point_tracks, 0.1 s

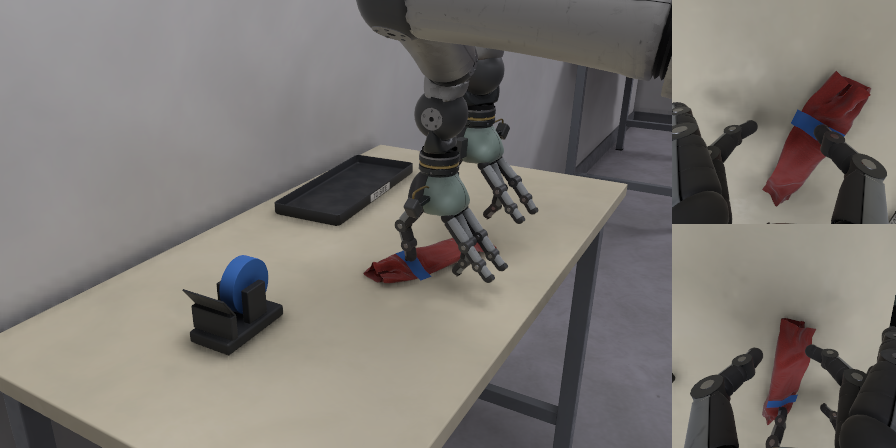R 236 -33 1192, 2 92 40, 77 24 -59, 49, tips 0 -34 145, 23 102 129, 0 33 146, -23 101 131. L 156 55 1075, 2 92 39, -79 -22 57, 66, tips 0 45 144, 23 -101 131, 0 -39 146, -23 -100 131. Base. Camera 510, -2 -92 -39
0: (474.4, 137.7, 1.143)
1: (453.0, 199.7, 1.212)
2: (487.9, 208.7, 1.171)
3: (0.000, -0.034, 0.145)
4: (0.023, 0.102, 0.129)
5: (0.000, 0.033, 0.146)
6: (-0.023, 0.101, 0.131)
10: (437.2, 186.5, 1.028)
11: (411.0, 251.5, 1.100)
12: (458.7, 265.2, 1.051)
13: (0.000, 0.045, 0.144)
14: (0.023, -0.101, 0.131)
15: (0.000, -0.039, 0.146)
16: (-0.023, -0.100, 0.131)
base: (0.000, 0.000, 0.000)

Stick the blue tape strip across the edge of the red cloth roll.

0: (475.8, 138.0, 1.141)
1: (454.6, 199.8, 1.211)
2: (489.1, 209.5, 1.167)
3: (0.000, -0.035, 0.145)
4: (0.023, 0.103, 0.129)
6: (-0.023, 0.103, 0.128)
10: (435.0, 175.7, 1.022)
11: (409.1, 241.7, 1.094)
12: (456.6, 255.3, 1.044)
13: (0.000, 0.043, 0.144)
14: (0.023, -0.103, 0.129)
15: (0.000, -0.040, 0.146)
16: (-0.023, -0.103, 0.129)
